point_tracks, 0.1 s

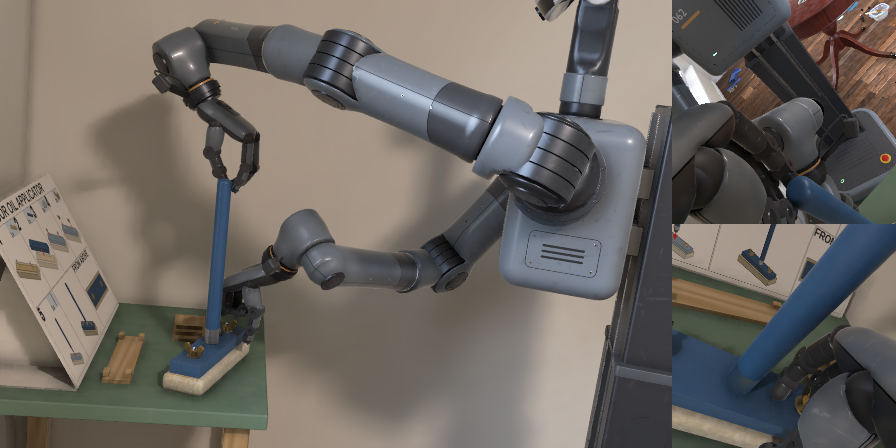R -175 185 1366, -15 97 18, -86 -22 46, 21, tips 17 20 123, 26 72 125, 6 44 75, -13 40 67. L -175 -69 1296, -10 97 22, -99 -13 11, 0, tips 13 -38 121, 24 -58 125, 6 -51 122, -13 -51 121. Base. Camera 527, 11 -98 -19
0: (242.6, 263.3, 1.344)
1: (243.5, 333.3, 1.357)
2: (224.3, 326.5, 1.376)
3: (0.017, 0.020, 0.123)
4: (0.026, 0.072, 0.125)
5: (0.006, 0.044, 0.075)
6: (-0.013, 0.040, 0.067)
10: (234.2, 107.9, 1.270)
11: (222.8, 180.3, 1.297)
12: (234.6, 181.8, 1.295)
13: (0.013, -0.038, 0.121)
14: (0.024, -0.058, 0.125)
15: (0.006, -0.051, 0.122)
16: (-0.013, -0.051, 0.121)
base: (0.000, 0.000, 0.000)

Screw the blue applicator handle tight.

0: (239.7, 270.5, 1.347)
1: (243.3, 340.3, 1.359)
2: (223.7, 334.0, 1.379)
4: (0.026, 0.075, 0.126)
10: (224.4, 114.2, 1.264)
11: (210.7, 187.1, 1.285)
12: (225.8, 189.0, 1.283)
13: (0.017, -0.032, 0.122)
14: (0.024, -0.062, 0.124)
15: (0.006, -0.059, 0.123)
16: (-0.014, -0.062, 0.121)
